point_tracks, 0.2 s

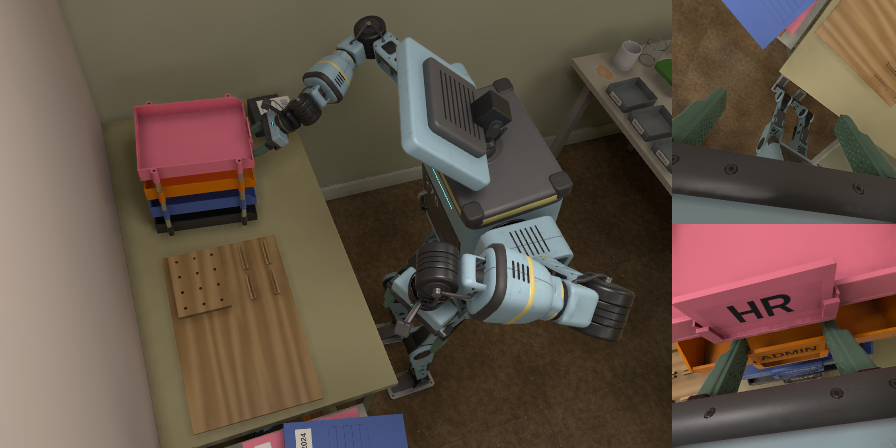R -257 -232 1794, -83 44 35, -21 -82 52, 73. L 143 187 1145, -9 55 83, -68 -64 35, 110. Base. Camera 1611, 8 -55 -83
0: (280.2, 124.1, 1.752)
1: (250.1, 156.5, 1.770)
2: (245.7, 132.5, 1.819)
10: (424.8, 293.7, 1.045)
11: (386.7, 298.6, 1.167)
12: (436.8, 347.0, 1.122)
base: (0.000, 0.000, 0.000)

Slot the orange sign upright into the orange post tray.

0: (280.1, 125.8, 1.758)
1: (249.9, 156.7, 1.778)
2: (246.0, 135.3, 1.822)
10: (424.7, 293.7, 1.045)
11: (386.6, 298.6, 1.167)
12: (436.7, 347.0, 1.122)
